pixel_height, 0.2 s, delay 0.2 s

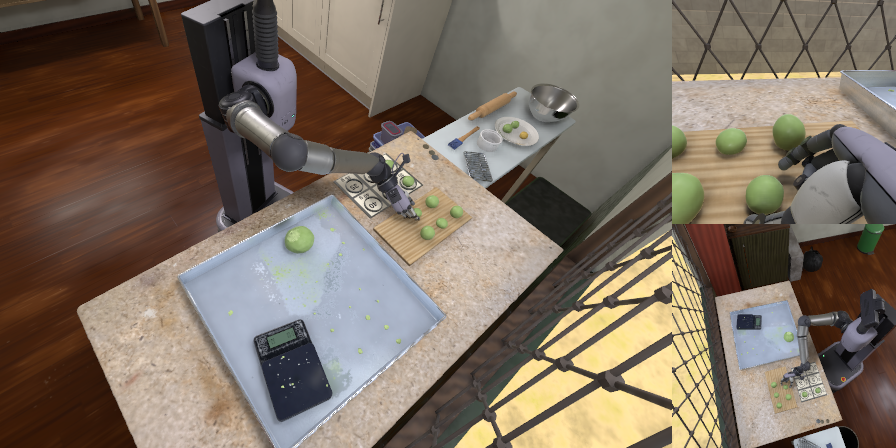R 336 828 667, 72 69 10, 14 0 -99, 31, tips 12 9 105, 12 69 105, 6 36 62, -8 34 55. Base. Camera 863, 8 81 58, 99 -10 0

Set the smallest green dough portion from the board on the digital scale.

R415211026500500500484t501508499i501487500m500501500r500500500 B500500500
